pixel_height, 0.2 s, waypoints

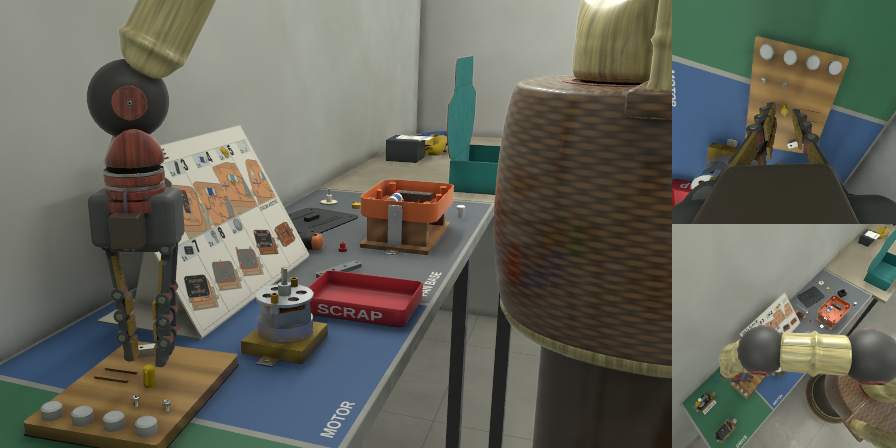R -218 343 718, 0 100 0, -100 0 1, 26. Base. Camera 414, 0 27 96, 100 0 0

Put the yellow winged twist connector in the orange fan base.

R148353057500500500500
